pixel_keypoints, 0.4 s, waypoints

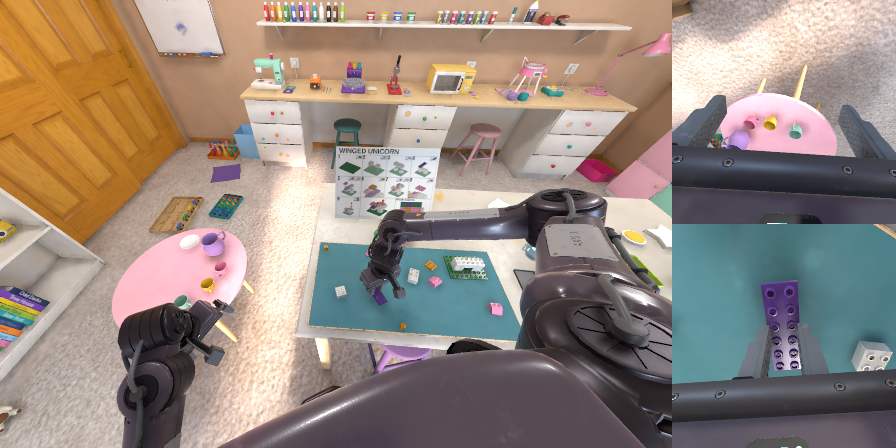R 129 211 727, 0 67 74, -90 32 -29, 25. L -302 259 539, -7 44 89, -54 73 -41, 110. Base. Head -22 48. Camera 732, 0 -67 -75

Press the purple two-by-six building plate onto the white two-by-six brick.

R573543473566574471561576482 L348657500353698500394623500 B500500500 E500500
